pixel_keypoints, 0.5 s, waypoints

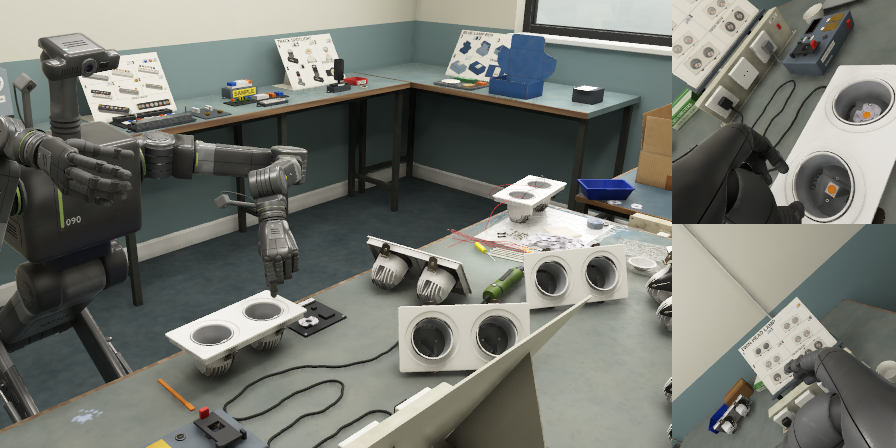R -340 -94 1118, 95 12 28, 22 40 -89, 96, tips 15 -12 123, 21 106 124, 4 106 125, -13 107 122, -28 104 102. L -136 132 1473, 0 93 36, -25 -35 90, 20, tips 15 -23 124, 15 -71 125, 6 -44 74, -10 -40 66, -21 -39 60. Base. Camera 1572, 1 -93 -37

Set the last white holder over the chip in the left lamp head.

R210396500291394500287430500 L468513550468583546471593551t500500500i500500500m500500500r500500500l500500500 B500500500
